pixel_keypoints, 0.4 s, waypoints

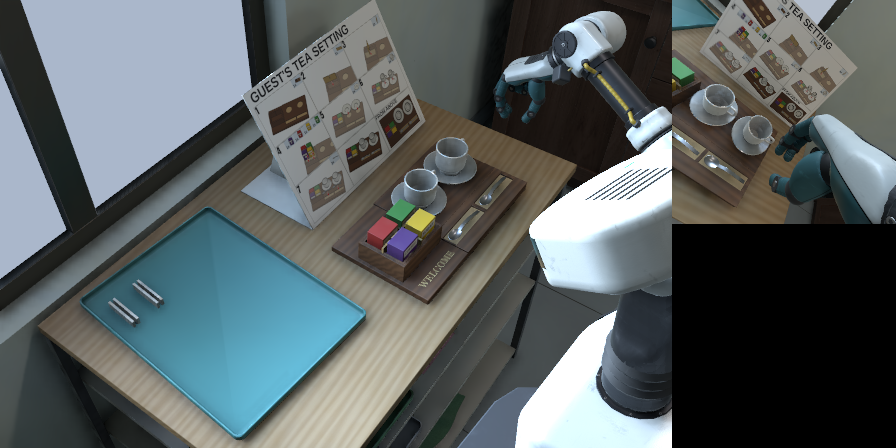R 344 -211 1393, 2 69 73, -84 -38 38, 24, tips 15 28 124, 23 67 125, 6 66 126, -9 40 66, -22 39 59. Base. Camera 1061, -1 -69 -72

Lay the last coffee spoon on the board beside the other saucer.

done
